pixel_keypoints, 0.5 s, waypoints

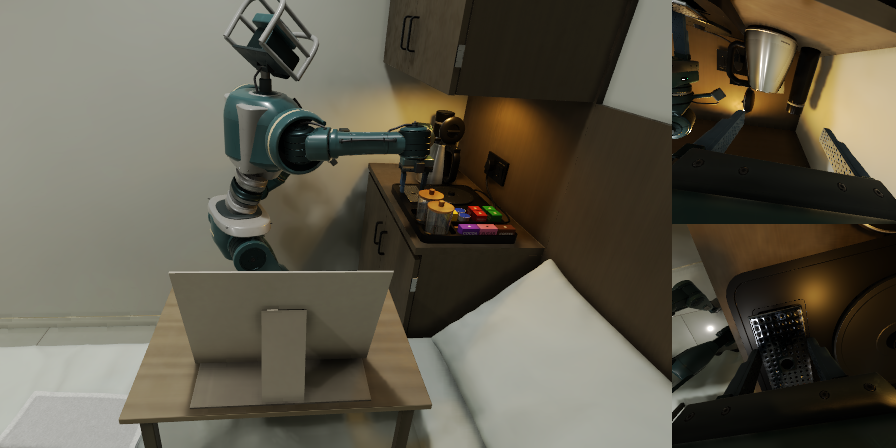R 275 -126 1490, -7 89 45, 99 1 15, 63. L 121 -325 1609, 97 -4 25, -25 -46 86, 104. Base. Camera 1494, 7 -89 -45

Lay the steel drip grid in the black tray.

R581402503565449503584450502 L500374500
